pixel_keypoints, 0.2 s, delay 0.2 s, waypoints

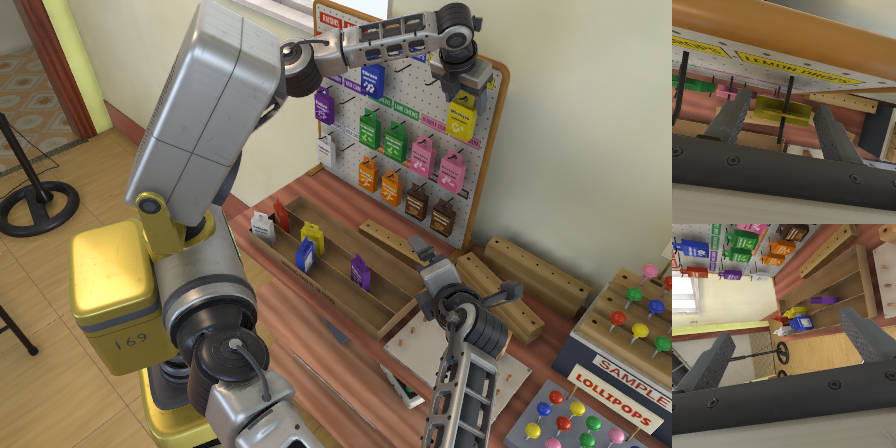R 157 80 837, -11 -28 95, 45 84 30, 110. L 270 -255 1044, 32 42 85, 72 48 -50, 66. Base. Camera 1002, -1 -71 -70

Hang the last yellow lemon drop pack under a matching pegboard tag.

R616613500577521501607616500 L615271495638341496604318496 B500500500
